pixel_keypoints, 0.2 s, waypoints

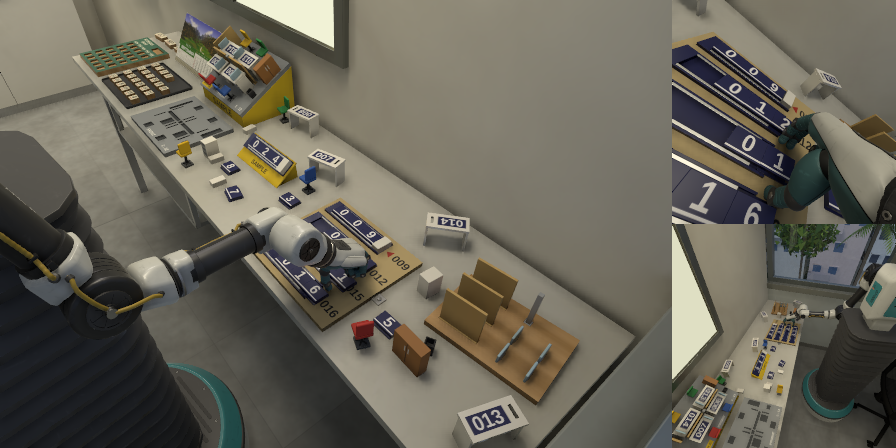R 16 113 951, 5 71 70, 80 -45 40, 59, tips 15 7 124, 23 81 125, 6 81 126, -10 41 63, -21 39 58. Base. Camera 754, -1 -74 -68

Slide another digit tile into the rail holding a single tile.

R505509484494581487521556484t501502501i500500501m500500500r500500502l501500501 B500500500
